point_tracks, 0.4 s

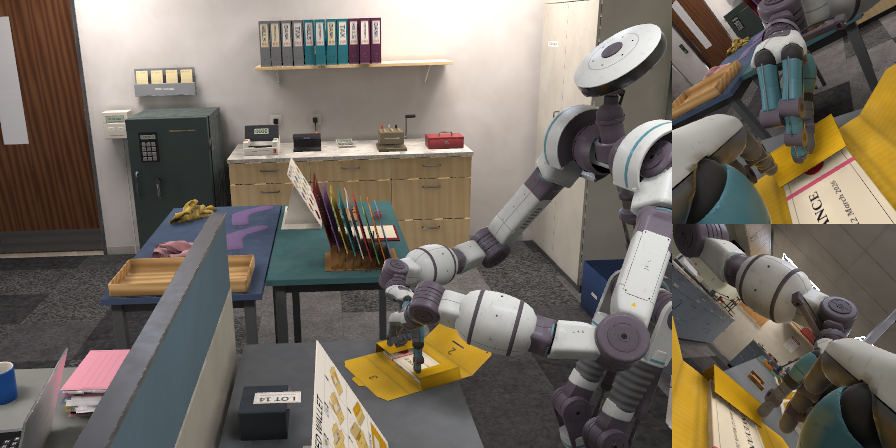R 202 319 1910, -10 91 -41, 18 -39 -90, 15, tips 22 33 153, 23 83 155, 8 54 93. L 185 355 1833, -3 93 38, 46 35 -82, 80, tips 22 8 152, 22 -129 153, 9 -54 93. Base. Camera 1714, -3 -96 -28
0: (408.0, 295.0, 1.959)
1: (404.1, 336.5, 1.926)
2: (407.6, 333.5, 1.894)
3: (0.022, 0.033, 0.153)
4: (0.023, 0.083, 0.155)
5: (0.008, 0.054, 0.093)
10: (405.8, 314.4, 1.788)
11: (412.7, 362.2, 1.792)
12: (393.1, 343.8, 1.873)
13: (0.022, 0.008, 0.152)
14: (0.022, -0.129, 0.153)
15: (0.009, -0.054, 0.093)
base: (0.000, 0.000, 0.000)

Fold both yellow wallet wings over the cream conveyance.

0: (408.7, 297.3, 1.958)
1: (404.7, 338.9, 1.925)
2: (408.3, 335.8, 1.892)
3: (0.022, 0.032, 0.153)
4: (0.022, 0.083, 0.155)
10: (406.4, 317.2, 1.784)
11: (412.9, 364.9, 1.790)
12: (393.2, 345.6, 1.872)
13: (0.022, 0.009, 0.152)
15: (0.009, -0.055, 0.092)
